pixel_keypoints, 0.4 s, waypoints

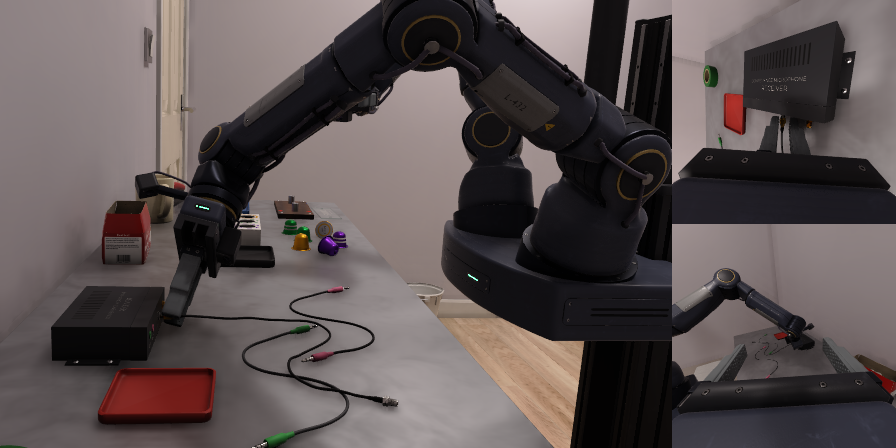R -13 -214 1067, -27 23 -94, -96 -11 25, 110. L -182 98 704, -21 84 -50, -14 48 86, 14. Camera 1058, 6 -98 -18

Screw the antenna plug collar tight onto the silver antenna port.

R509308500528316499456309500 L368483362341618495338639491
